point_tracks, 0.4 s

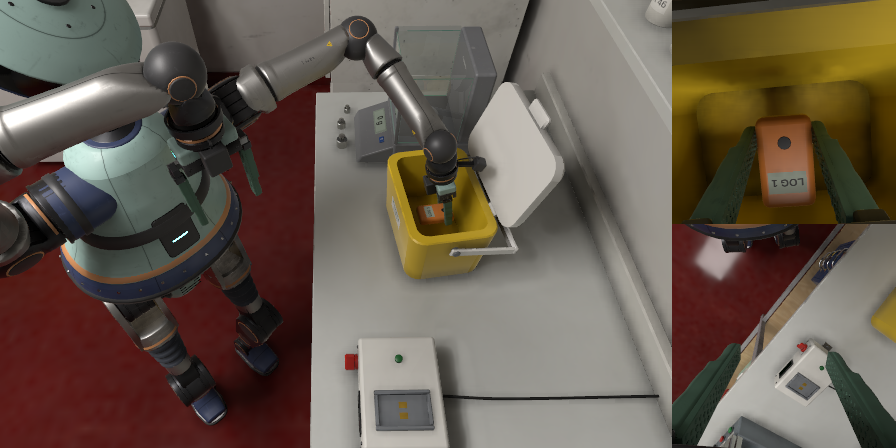R -160 -34 727, 8 59 80, 82 -50 28, 80. L 266 -32 1187, 22 56 80, 15 79 -59, 49. Camera 1030, 0 -60 -80
0: (203.8, 142.6, 0.630)
1: (197.8, 217.1, 0.713)
2: (256.8, 184.5, 0.741)
10: (441.6, 178.9, 1.091)
11: (448.0, 221.1, 1.166)
12: (440.0, 199.1, 1.207)

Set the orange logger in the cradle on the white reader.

0: (235.0, 176.6, 0.650)
1: (237.4, 236.8, 0.749)
2: (298.8, 218.2, 0.738)
10: (450.8, 146.2, 1.004)
11: (456.1, 192.3, 1.083)
12: (448.4, 172.6, 1.118)
